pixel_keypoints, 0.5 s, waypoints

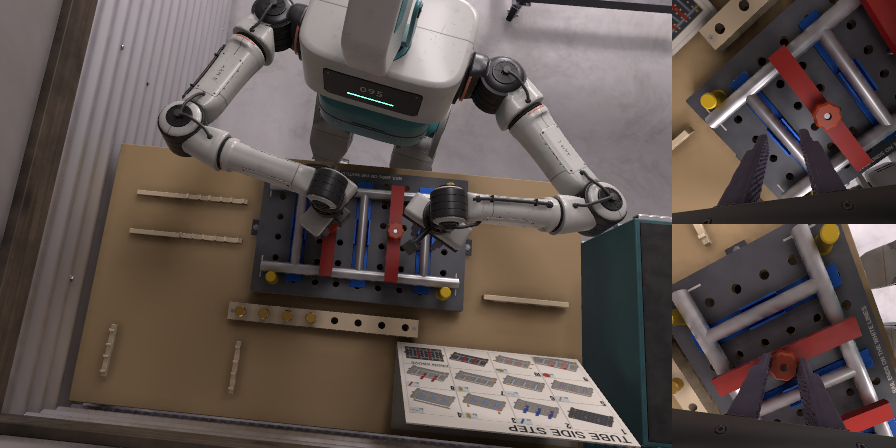R -14 -1 1211, 1 24 97, 64 -75 18, 35. L 199 31 1185, 1 24 97, -80 -58 15, 41. Base. Camera 2110, -1 -24 -97

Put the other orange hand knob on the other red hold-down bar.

R492477504488498508498499499 L597500500577507500599531500 B500500500
